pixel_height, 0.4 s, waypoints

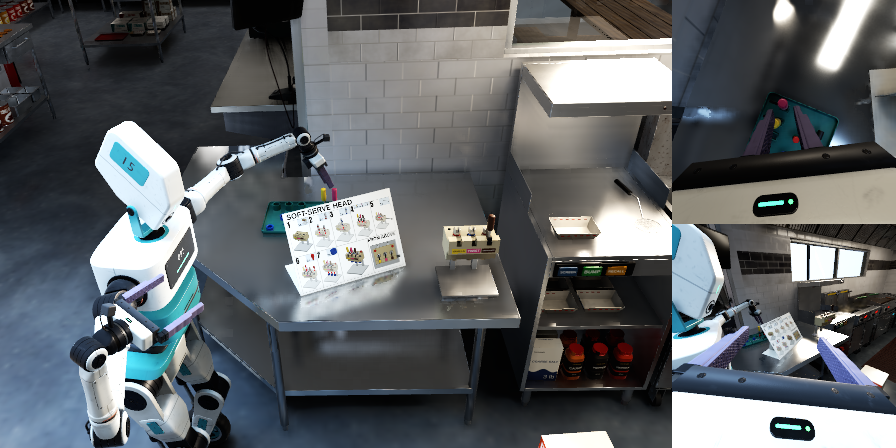R -427 954 1109, 56 7 82, 79 23 -56, 128. L -78 1235 2118, 36 92 18, 45 0 -89, 36. Base. Camera 1397, -2 56 83, 100 4 0

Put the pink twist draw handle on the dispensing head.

R178293443 L333192102500500500500 B500500500
